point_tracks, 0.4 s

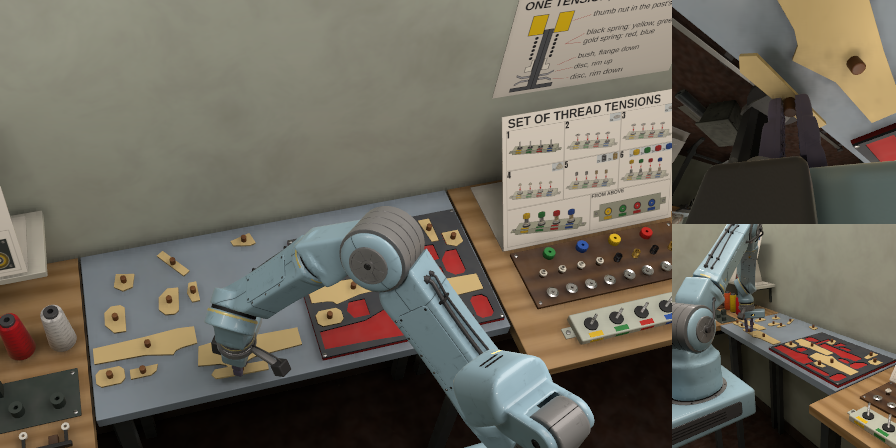R -180 267 1439, -5 63 78, 27 -74 62, 10. Base. Camera 1343, 5 -63 -78
0: (235.0, 333.4, 1.345)
1: (235.3, 374.0, 1.429)
2: (241.0, 360.0, 1.448)
base: (0.000, 0.000, 0.000)

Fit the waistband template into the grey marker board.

0: (278.4, 318.4, 1.355)
1: (274.4, 355.6, 1.443)
2: (282.8, 349.2, 1.453)
